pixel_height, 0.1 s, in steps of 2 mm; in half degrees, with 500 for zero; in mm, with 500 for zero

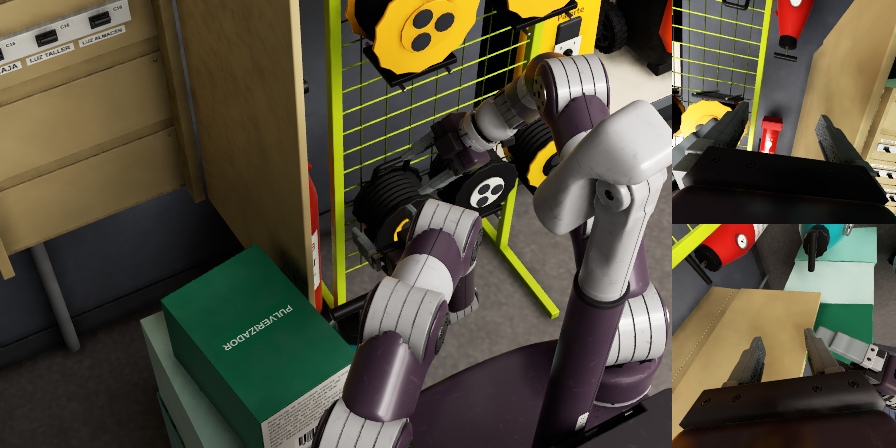R 118 1437 1265, -67 74 4, 42 42 -81, 56. L 58 1483 1183, -44 26 86, -89 1 -46, 94. Camera 2363, -1 78 63, 100 2 0

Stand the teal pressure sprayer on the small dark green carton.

R418177454 L384231431
